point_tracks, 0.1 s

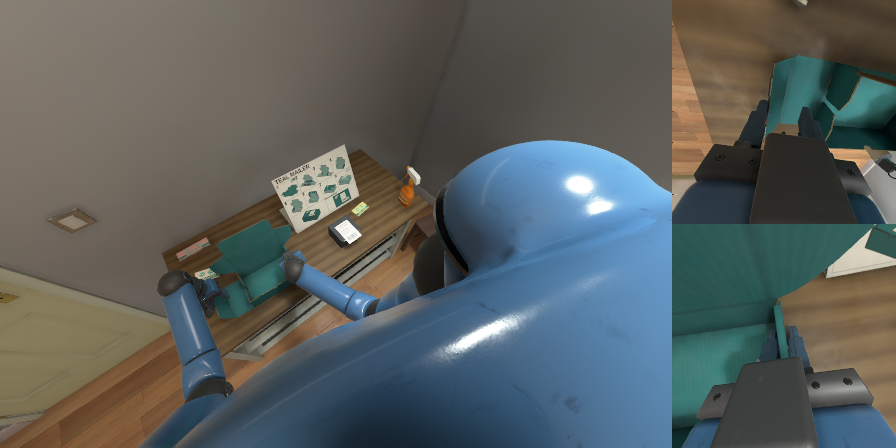R -197 138 956, -29 -8 95, 82 -53 20, 16. L -424 274 812, 9 49 87, 82 -53 21, 46. Base. Camera 907, 0 -55 -84
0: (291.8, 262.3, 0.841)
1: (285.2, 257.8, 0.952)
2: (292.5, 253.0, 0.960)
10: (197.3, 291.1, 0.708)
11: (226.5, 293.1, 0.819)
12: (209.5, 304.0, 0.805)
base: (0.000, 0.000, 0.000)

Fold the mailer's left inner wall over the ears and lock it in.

0: (292.3, 263.3, 0.851)
1: (286.6, 257.7, 0.963)
2: (292.6, 253.7, 0.968)
10: (185.5, 300.2, 0.709)
11: (219.1, 298.6, 0.819)
12: (203.5, 309.8, 0.812)
